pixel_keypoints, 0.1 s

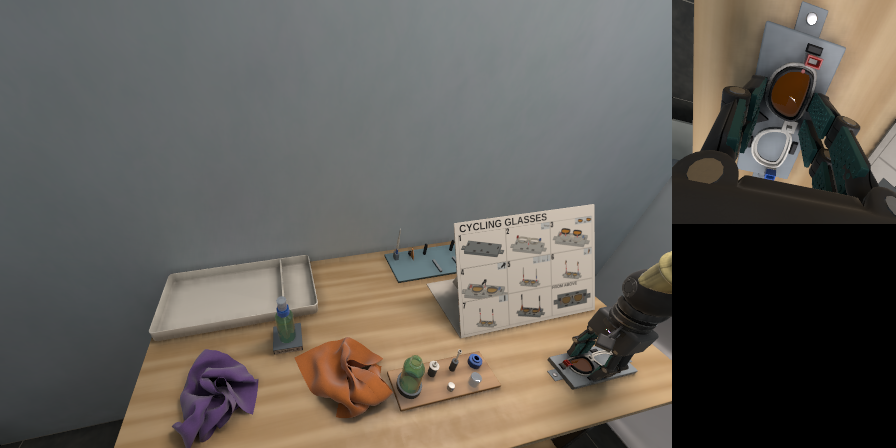R 588 313 656, 1 81 58, -20 -57 80, 44. Base. Camera 677, 0 -81 -59

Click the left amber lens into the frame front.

R782653498 B500500500
